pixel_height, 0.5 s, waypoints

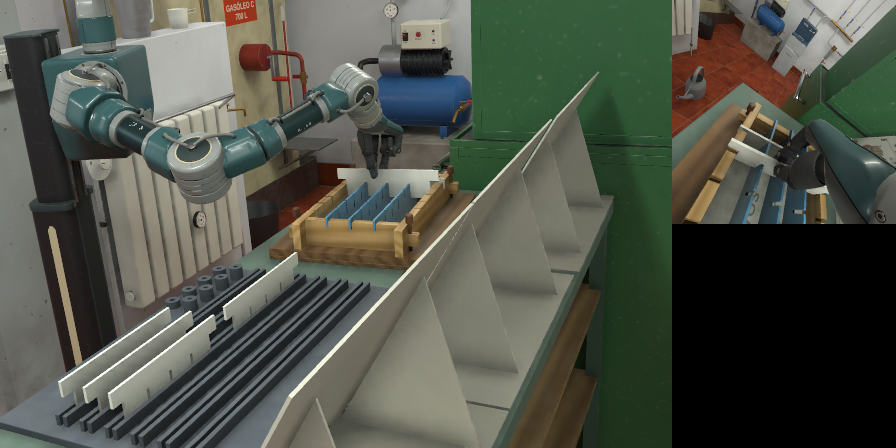R 49 444 1558, 0 100 4, 47 -3 88, 0, tips 15 39 125, 23 52 126, 6 54 124, -10 43 56, -22 41 51. Base. Camera 551, -2 34 94, 100 7 0

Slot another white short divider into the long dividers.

R375171102500500500501t504518494i499496498m500495498r500500500l500500500
